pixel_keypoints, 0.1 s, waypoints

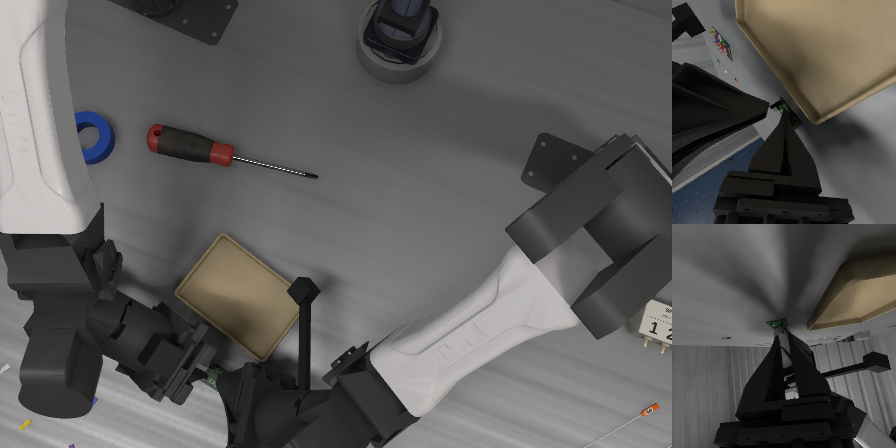R -145 152 767, 63 51 59, 53 -83 16, 12. L -124 172 783, -77 17 61, 62 43 66, 0. Camera 815, 1 -18 -98

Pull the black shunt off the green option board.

R279639509359727510376689510 L468723497396733499382726499
